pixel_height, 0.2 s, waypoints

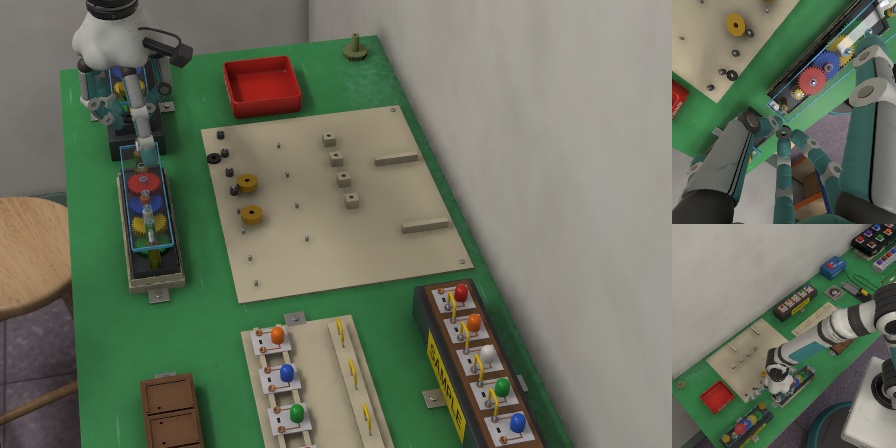R -253 788 1099, 0 100 0, -100 0 -7, 16, tips 0 -16 147, 105 -34 135, 9 13 147, -9 13 147, -106 -34 135. Base. Camera 904, 1 66 75, 100 -1 0

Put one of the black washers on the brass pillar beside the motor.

R129117110500499500485t500503500i500500500m498498499r502498499l500500500 B501500500
